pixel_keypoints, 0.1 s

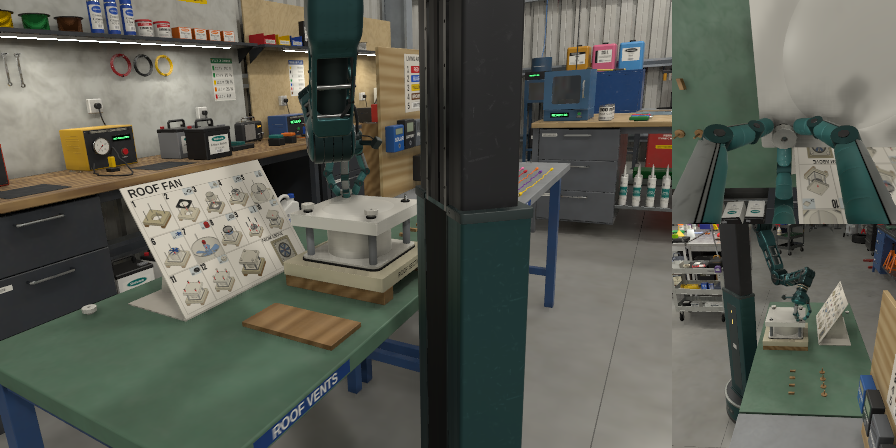R 27 -85 1263, 5 97 24, -89 16 -42, 29, tips 0 -23 151, 19 11 152, -21 12 152. Base. Camera 1233, -6 -96 -26

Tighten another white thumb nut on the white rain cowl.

R507377499516446508503452491t500499500i500500499m498501500 B500500500
